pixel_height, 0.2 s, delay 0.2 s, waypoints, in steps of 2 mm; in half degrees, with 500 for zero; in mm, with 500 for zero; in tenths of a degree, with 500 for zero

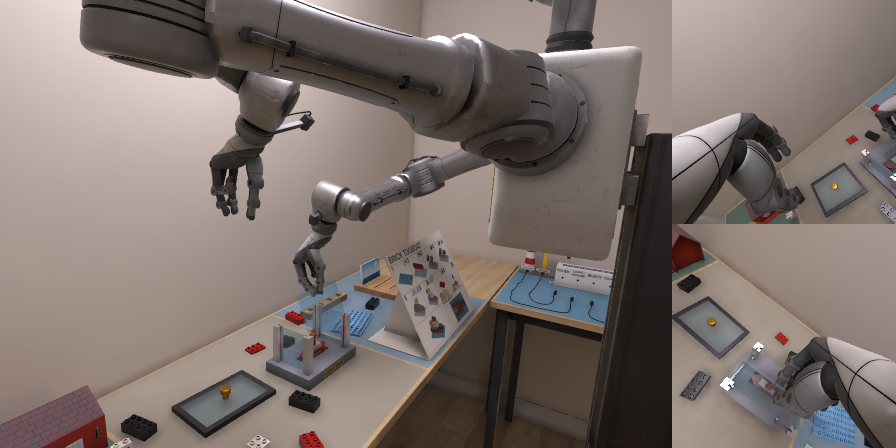R -36 377 971, 33 91 -26, -78 42 47, 0, tips 18 47 133, 26 61 135, 6 60 133, -11 40 64. L -176 138 757, 1 100 0, 78 0 -63, 47, tips 13 -19 134, 26 -82 136, 7 -83 136, -11 -43 71. Base. Camera 1387, 0 21 98, 100 -2 0

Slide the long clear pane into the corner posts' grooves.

R318290503501501500500t504517493i498491497m500492496r500501501 L240208624500499500500t500500500m500499500r500500500 B500501500
